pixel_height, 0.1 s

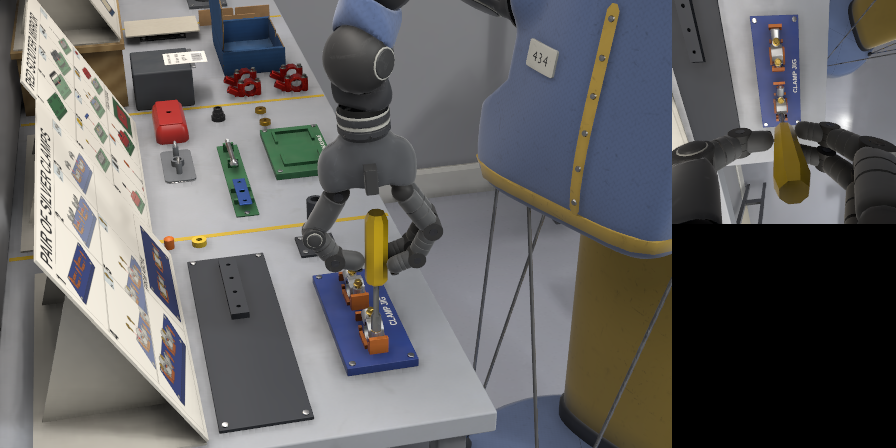R 35 681 1110, 7 100 0, 99 -7 9, 23, tips 0 -24 158, 15 22 159, -15 23 160. Base. Camera 813, -1 49 87, 100 2 0

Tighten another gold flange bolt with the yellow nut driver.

R374265131500497500501t500499500i500501500m500500500 B500500500
